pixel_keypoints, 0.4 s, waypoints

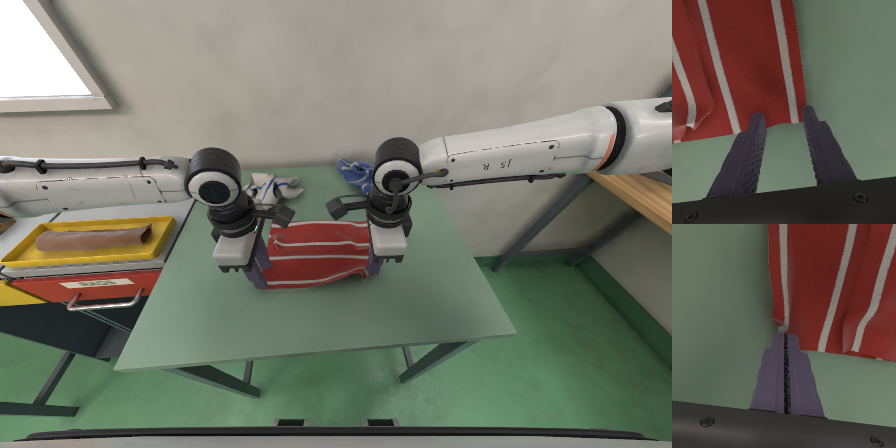R 83 95 497, 0 67 75, -2 -75 67, 2. L -161 110 493, 0 67 75, 1 75 -67, 38. Base. Head 0 48. Camera 1314, 0 -67 -74

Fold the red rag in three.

R544511501537567505535558496 L411527510425593509430558508 B500500500
